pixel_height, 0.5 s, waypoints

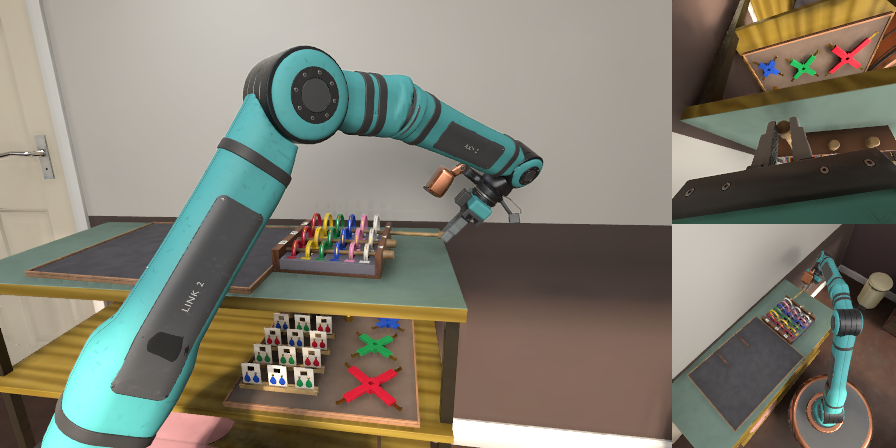R 266 275 872, -58 78 23, -23 11 -97, 17. Camera 314, -1 27 96, 100 3 0

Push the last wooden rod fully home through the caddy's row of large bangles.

R440233040500499500483
